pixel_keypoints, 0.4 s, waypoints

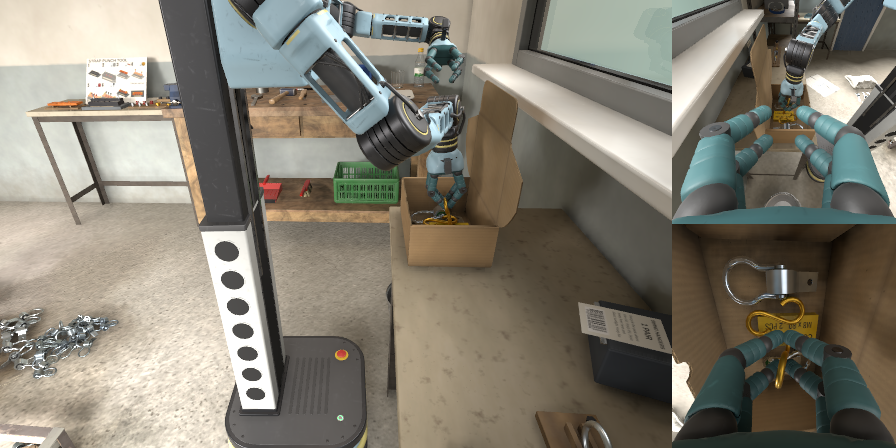R 272 -59 964, 16 87 47, 98 -10 -15, 0, tips 18 -7 130, 19 7 130, -19 7 130, -19 -7 130. L 303 -418 1079, -6 81 -58, -100 -1 9, 25, tips 18 21 132, 19 -21 131, -19 -20 131, -19 21 131. Base. Camera 1327, -4 -87 -49

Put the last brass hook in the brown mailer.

R605422524588486524595488527t500501499i500497498m500497499r500504499 L603239500600275500613274500t500500500i500500501m500500500r500500500 B500500500
